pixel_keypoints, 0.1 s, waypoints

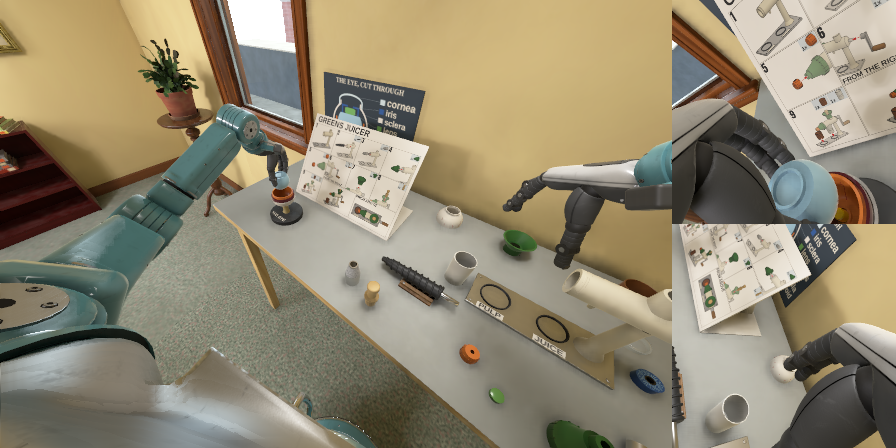R 309 8 348, 0 72 70, -3 -70 72, 96, tips 15 -12 123, 21 106 124, 4 106 125. L -178 -151 704, 0 71 70, -21 68 -70, 50, tips 15 -11 124, 21 -77 126, 4 -76 125. Base. Camera 544, 0 -72 -70

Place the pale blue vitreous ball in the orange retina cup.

R759401500t500500500 L437384529440444533447430517t500492500i500505499m500503500 B500500500
